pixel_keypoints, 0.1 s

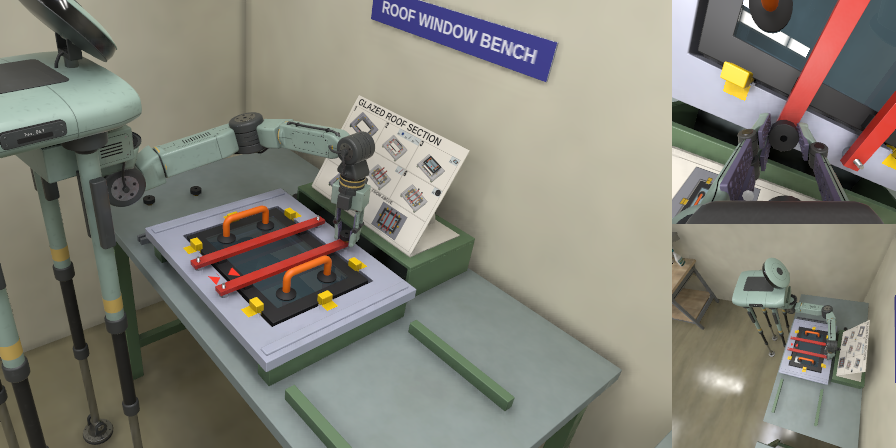R 26 27 1510, -8 84 53, -90 -29 32, 33. Base. Camera 953, 8 -84 -53

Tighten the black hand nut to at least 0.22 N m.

R514454500521520498497509502 B500500500
